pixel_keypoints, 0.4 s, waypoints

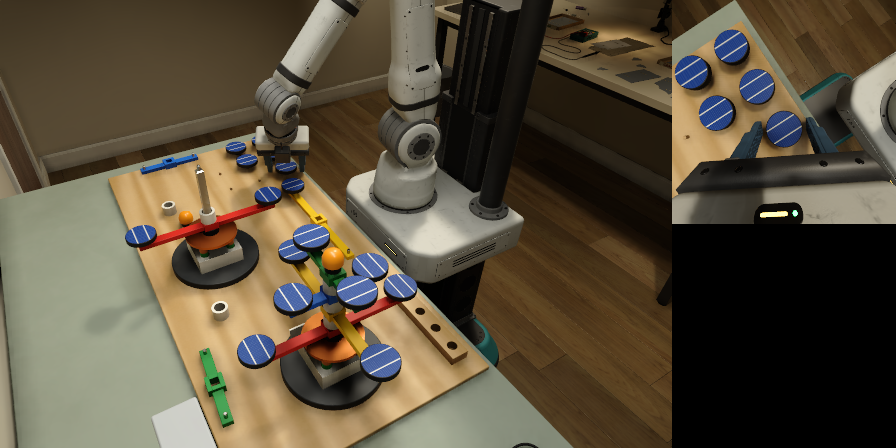R -115 -133 1171, -2 46 89, 100 -1 3, 62. Camera 1508, 0 -78 -63

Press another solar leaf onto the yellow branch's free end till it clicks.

R445364500441413500458412500
